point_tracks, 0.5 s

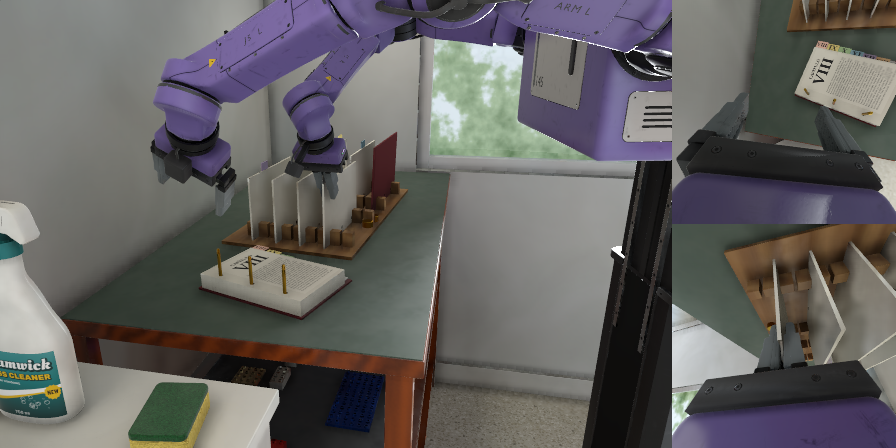R -14 -69 1123, 17 68 71, -94 -10 32, 8. L -220 -54 841, -20 51 84, 87 48 -8, 94. Base. Camera 436, -1 -94 -34
0: (317.1, 144.0, 1.037)
1: (334.8, 190.0, 1.118)
2: (322.1, 188.9, 1.127)
10: (192.0, 138.6, 0.740)
11: (224.8, 205.8, 0.836)
12: (162.4, 170.7, 0.845)
base: (0.000, 0.000, 0.000)

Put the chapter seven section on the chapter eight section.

0: (315.2, 100.7, 1.006)
1: (331.6, 151.1, 1.088)
2: (322.3, 150.6, 1.094)
10: (191.9, 138.7, 0.740)
11: (224.7, 205.9, 0.836)
12: (162.3, 170.8, 0.846)
